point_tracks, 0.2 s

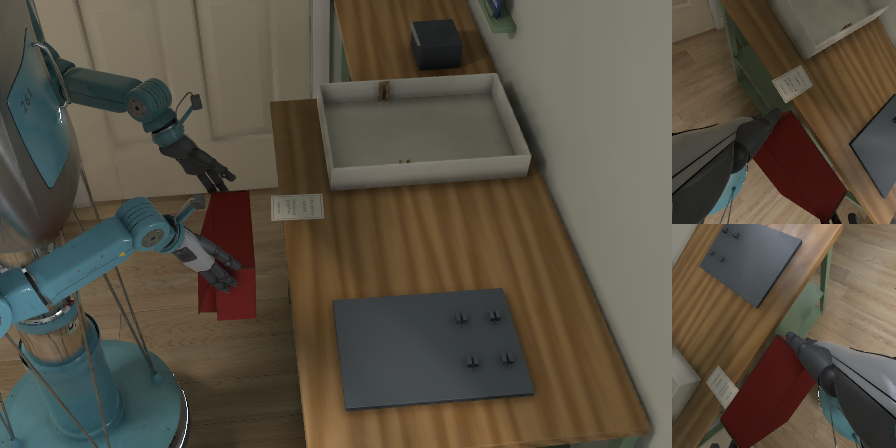R -227 18 1501, 21 -38 90, 30 90 31, 30, tips 56 104 75, 27 143 97, 4 154 101. L -241 -49 1561, 41 87 -28, -20 -22 -95, 29, tips 55 -104 74, 27 -143 97, 5 -153 102. Base. Camera 2049, 1 -68 -73
0: (189.6, 259.3, 1.393)
1: (208.9, 220.5, 1.494)
2: (218.2, 244.4, 1.509)
3: (0.056, 0.104, 0.075)
4: (0.027, 0.143, 0.097)
5: (0.004, 0.154, 0.101)
10: (189.2, 146.0, 1.595)
11: (206.7, 194.6, 1.537)
12: (215.5, 200.9, 1.584)
13: (0.055, -0.104, 0.074)
14: (0.027, -0.143, 0.097)
15: (0.005, -0.153, 0.102)
base: (0.000, 0.000, 0.000)

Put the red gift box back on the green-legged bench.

0: (188.2, 247.2, 1.380)
1: (208.2, 209.9, 1.480)
2: (214.9, 226.6, 1.493)
4: (0.027, 0.143, 0.098)
5: (0.002, 0.133, 0.119)
10: (188.1, 138.9, 1.573)
11: (206.3, 187.7, 1.517)
12: (212.8, 193.1, 1.549)
13: (0.055, -0.104, 0.075)
15: (0.004, -0.131, 0.120)
base: (0.000, 0.000, -0.001)
